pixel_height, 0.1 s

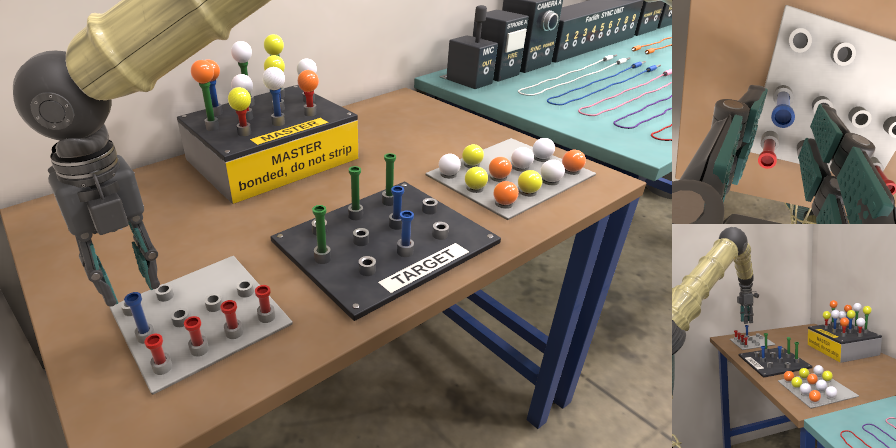R -278 407 501, 0 100 0, 83 0 56, 39. Camera 514, -2 56 83, 100 4 0

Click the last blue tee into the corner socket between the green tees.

R125276106500500501500
